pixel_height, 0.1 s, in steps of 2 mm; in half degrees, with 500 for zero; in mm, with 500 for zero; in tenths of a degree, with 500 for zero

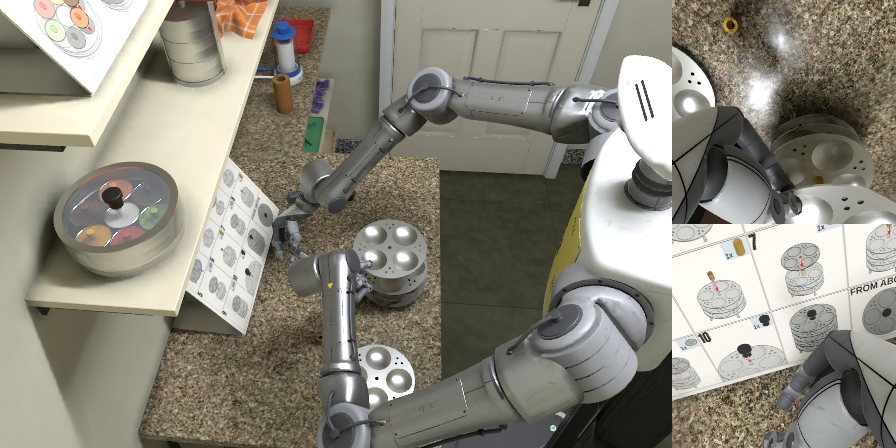R -176 1200 892, -2 71 -70, -72 47 51, 12, tips 15 30 134, 16 71 136, 7 47 80, -11 43 71. L 30 1113 788, 66 24 71, 3 -96 29, 0, tips 17 -41 134, 18 -54 135, 7 -49 68, -11 -46 60. Base. Camera 2141, -3 77 64, 100 4 0

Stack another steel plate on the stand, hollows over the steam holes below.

R286256471500500500501t500499500i500500500m500501499r500500500 L371261513500500500500t505467483i506529484m500500501r500500500 B500500500
